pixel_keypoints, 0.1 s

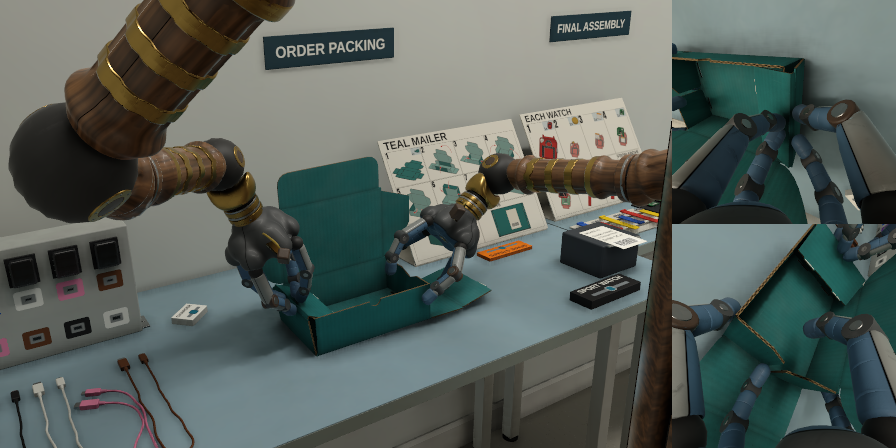R 137 110 1250, -66 74 -10, -44 -28 86, 152, tips 0 -79 179, 45 0 179, -1 93 180, -42 1 179. L -76 125 1140, 38 77 51, -23 62 -75, 20, tips 0 28 180, 11 0 179, -1 -12 180, -29 -1 178. Base. Camera 590, -4 -94 -34

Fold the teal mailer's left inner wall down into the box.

R609514500592605506549563495t500504500i500500499m501493501r500500500 L427528501454614503460594499t500498500i499500500m501502499r502500500 B500500500
